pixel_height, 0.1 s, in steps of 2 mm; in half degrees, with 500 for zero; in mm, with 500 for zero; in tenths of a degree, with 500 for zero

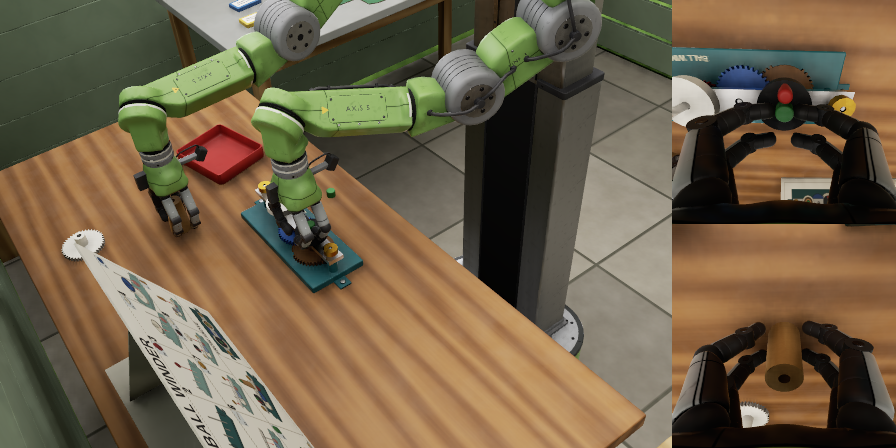R -401 908 1060, 0 100 0, 56 0 -83, 40, tips 18 -27 146, 18 28 146, -18 28 146, -18 -28 146. L -146 866 941, 0 100 0, 56 0 -83, 16, tips 18 16 130, 18 -16 130, -18 -16 130, -18 16 130. Base. Camera 1780, -7 67 74, 100 10 0

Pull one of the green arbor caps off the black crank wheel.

R178218436500500500501t500500500i500500500m500501500r500499500 L302234457500500500497t500501501i500501500m500504500r500496500 B500500500
